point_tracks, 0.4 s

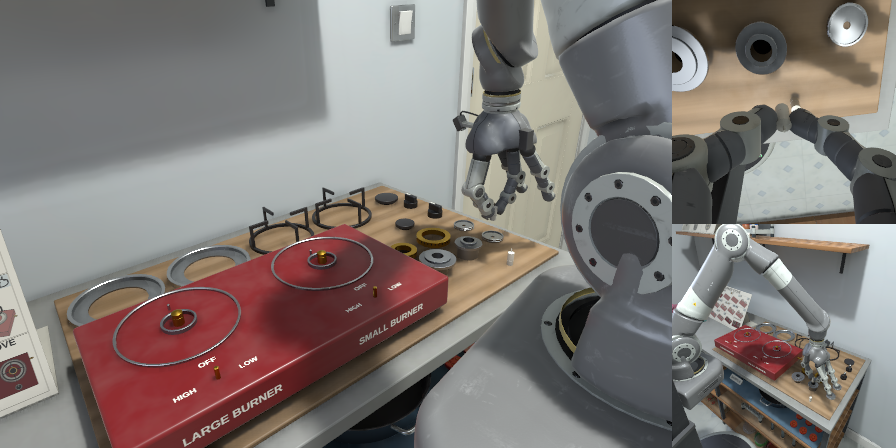R 291 -35 820, 10 88 46, 88 -30 37, 6, tips 0 -16 176, 30 103 174, 0 13 178, -30 106 171. Base. Camera 1289, -6 -90 -43
0: (497.6, 140.3, 0.765)
1: (488.2, 205.7, 0.815)
2: (498.8, 201.7, 0.825)
3: (0.000, -0.016, 0.176)
4: (0.030, 0.103, 0.174)
5: (0.000, 0.013, 0.178)
6: (-0.030, 0.106, 0.171)
base: (0.000, 0.000, 0.000)

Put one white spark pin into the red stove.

0: (446.3, 139.8, 0.746)
1: (441.2, 206.3, 0.797)
2: (449.7, 203.1, 0.805)
3: (0.000, -0.005, 0.171)
4: (0.030, 0.108, 0.170)
5: (0.000, -0.005, 0.170)
6: (-0.030, 0.101, 0.174)
